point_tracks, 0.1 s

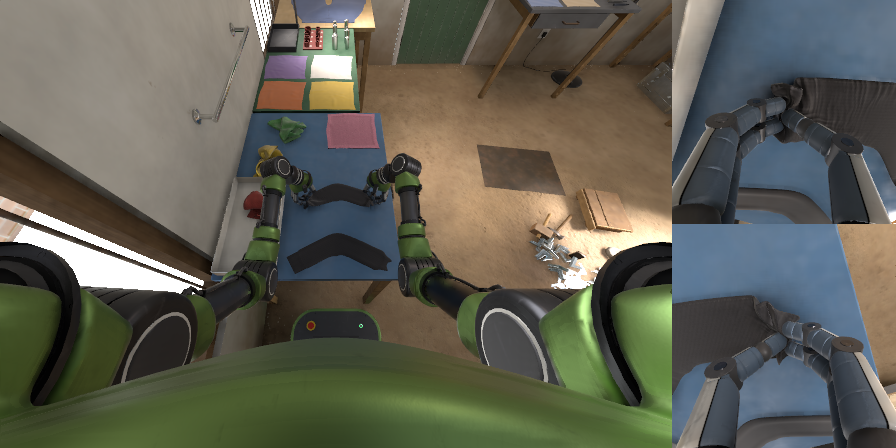R 158 -105 928, 0 45 89, 91 36 -18, 0, tips 0 -6 143, 12 7 145, -12 8 145. L -129 -102 926, 0 45 89, 88 -42 22, 0, tips 0 7 143, 12 -7 145, -12 -7 145. Base. Head 0 63. Camera 1575, 0 -45 -89
0: (378.1, 179.6, 0.821)
1: (370.8, 196.8, 0.929)
2: (375.3, 198.5, 0.926)
3: (0.000, -0.006, 0.143)
4: (0.012, 0.007, 0.145)
5: (-0.012, 0.008, 0.145)
10: (299.8, 180.4, 0.819)
11: (306.0, 197.5, 0.928)
12: (301.6, 199.4, 0.924)
13: (0.000, 0.007, 0.143)
14: (0.012, -0.007, 0.145)
15: (-0.012, -0.007, 0.145)
base: (0.000, 0.000, 0.000)
head: (0.001, 1.101)

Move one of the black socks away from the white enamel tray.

0: (379.2, 176.8, 0.795)
1: (371.5, 194.9, 0.904)
2: (376.3, 196.6, 0.900)
3: (0.000, -0.002, 0.141)
4: (0.012, 0.004, 0.143)
5: (-0.012, 0.003, 0.143)
10: (298.8, 177.5, 0.793)
11: (305.3, 195.4, 0.902)
12: (300.8, 197.4, 0.898)
13: (0.000, 0.002, 0.141)
14: (0.012, -0.002, 0.143)
15: (-0.012, -0.003, 0.143)
head: (0.003, 1.100)
